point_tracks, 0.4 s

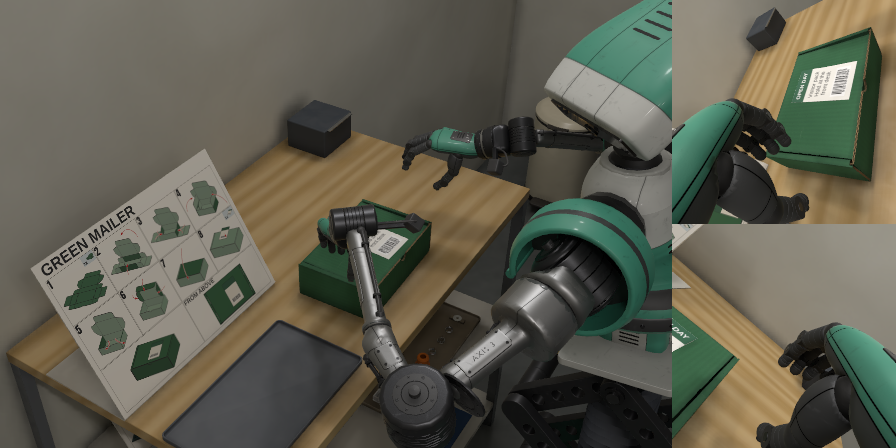R 178 -102 1809, -45 59 67, -82 -57 -6, 60, tips 15 9 124, 21 84 125, 4 84 125, -12 85 122, -27 87 109. L 24 66 1567, -3 72 69, 11 69 -72, 50, tips 14 -15 124, 21 -79 125, 4 -79 125, -13 -80 122, -28 -82 109. Base. Camera 1954, -1 -80 -60
0: (453.9, 134.4, 1.729)
1: (437.9, 184.1, 1.811)
2: (406.0, 161.9, 1.807)
3: (0.015, 0.009, 0.124)
4: (0.021, 0.084, 0.125)
5: (0.004, 0.084, 0.125)
6: (-0.012, 0.085, 0.122)
7: (-0.027, 0.087, 0.109)
10: (351.6, 210.4, 1.484)
11: (350.9, 274.4, 1.542)
12: (346.3, 246.1, 1.592)
13: (0.014, -0.015, 0.124)
14: (0.021, -0.079, 0.125)
15: (0.004, -0.079, 0.125)
16: (-0.013, -0.080, 0.122)
17: (-0.028, -0.082, 0.109)
base: (0.000, 0.000, 0.000)

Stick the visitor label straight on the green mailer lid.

0: (453.8, 134.5, 1.729)
1: (437.9, 184.1, 1.811)
2: (406.1, 162.0, 1.807)
3: (0.015, 0.010, 0.124)
10: (339.6, 220.8, 1.448)
11: (342.2, 286.4, 1.507)
12: (331.9, 252.5, 1.561)
13: (0.015, -0.010, 0.124)
14: (0.021, -0.084, 0.125)
15: (0.004, -0.084, 0.125)
16: (-0.013, -0.085, 0.122)
17: (-0.027, -0.087, 0.109)
